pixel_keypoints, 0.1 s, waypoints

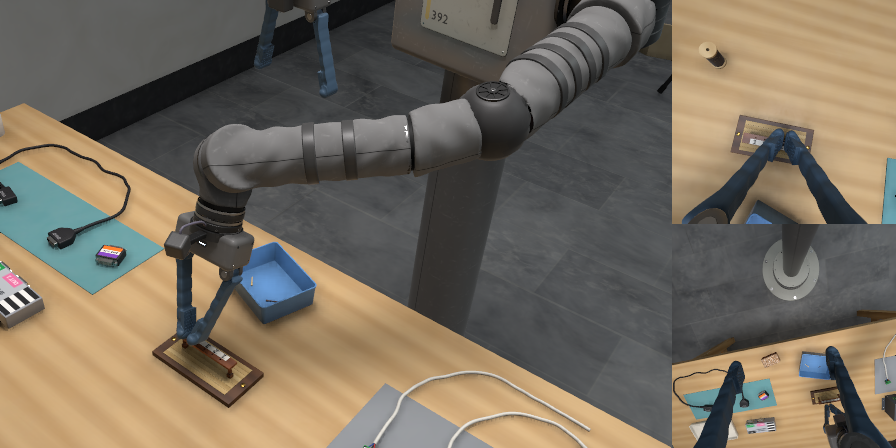R -65 -236 1148, -6 79 60, 77 42 -48, 124. L -196 148 998, -26 91 32, -83 -38 42, 2. Camera 798, 6 -79 -60

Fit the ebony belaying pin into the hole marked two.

L377538492355652492364659493
